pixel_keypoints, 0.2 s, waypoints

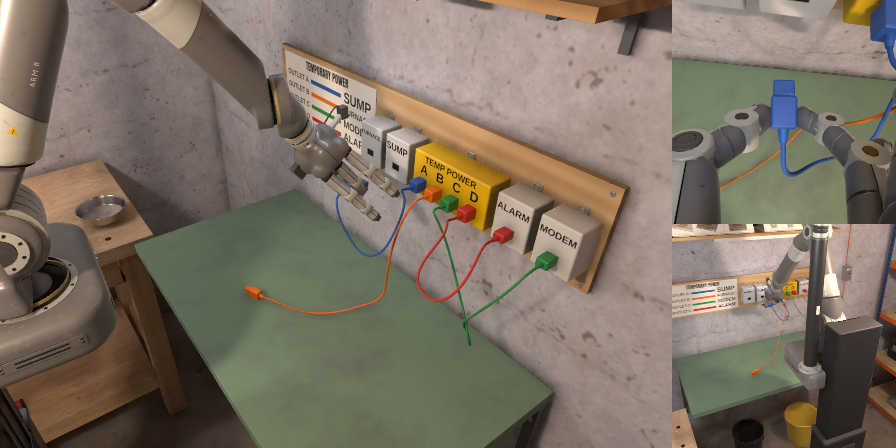R 33 -82 1069, 53 47 71, 60 39 -70, 17, tips 0 -22 175, 30 101 174, 0 18 178, -30 98 175. Camera 887, -1 -83 -57

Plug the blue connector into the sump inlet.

R499383502525426499532431509t500531485i500500500m500454472r500500500
